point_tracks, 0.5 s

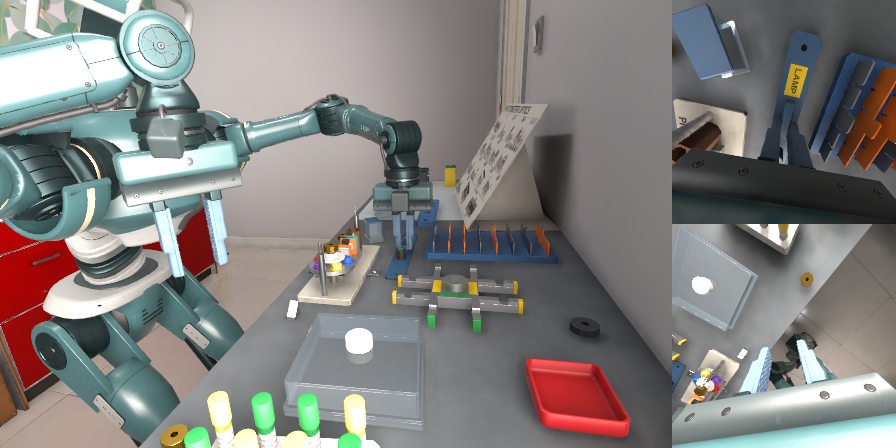R -151 37 417, 9 95 29, -84 23 -50, 36. L 139 38 772, 8 95 29, 95 1 -31, 11. Base. Camera 290, -8 -95 -29
0: (174.0, 146.5, 0.382)
1: (222.6, 250.1, 0.431)
2: (170.4, 264.4, 0.403)
10: (401.5, 183.5, 0.737)
11: (410.9, 241.9, 0.767)
12: (395.7, 241.4, 0.777)
base: (0.000, 0.000, 0.000)

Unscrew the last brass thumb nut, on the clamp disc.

0: (174.1, 146.5, 0.382)
1: (222.7, 250.1, 0.431)
2: (170.5, 264.3, 0.403)
10: (401.8, 183.9, 0.737)
11: (415.7, 242.3, 0.764)
12: (391.0, 241.5, 0.780)
